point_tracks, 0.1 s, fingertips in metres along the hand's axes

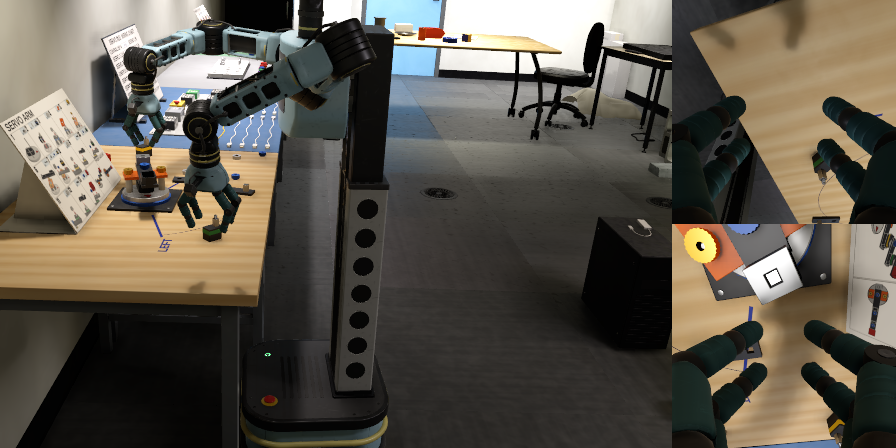R -530 -236 1924, -6 90 44, -99 -10 7, 28, tips 18 -22 131, 19 22 131, -19 22 131, -19 -22 131. L -260 -9 1432, -2 85 53, -97 -14 20, 54, tips 19 35 131, 19 -35 131, -19 -35 131, -19 35 131. Base. Camera 674, 6 -93 -37
0: (142.2, 96.5, 1.871)
1: (153.5, 139.2, 1.922)
2: (136.7, 137.7, 1.926)
3 thumb: (0.018, -0.022, 0.131)
4 index: (0.019, 0.022, 0.131)
5 middle: (-0.019, 0.022, 0.131)
6 ring: (-0.019, -0.022, 0.131)
10: (205.0, 167.2, 1.369)
11: (193.2, 216.2, 1.439)
12: (226.6, 221.2, 1.425)
13 thumb: (0.019, 0.035, 0.131)
14 index: (0.019, -0.035, 0.131)
15 middle: (-0.019, -0.035, 0.131)
16 ring: (-0.019, 0.035, 0.131)
base: (0.000, 0.000, 0.000)

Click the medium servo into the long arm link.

0: (144.6, 94.6, 1.910)
1: (153.6, 137.4, 1.952)
2: (144.4, 134.6, 1.973)
3 thumb: (0.018, -0.018, 0.130)
4 index: (0.019, 0.015, 0.129)
5 middle: (-0.019, 0.015, 0.129)
6 ring: (-0.019, -0.015, 0.129)
10: (204.9, 167.1, 1.369)
11: (193.2, 216.2, 1.439)
12: (226.6, 221.2, 1.425)
14 index: (0.019, -0.035, 0.132)
15 middle: (-0.019, -0.035, 0.132)
16 ring: (-0.019, 0.035, 0.132)
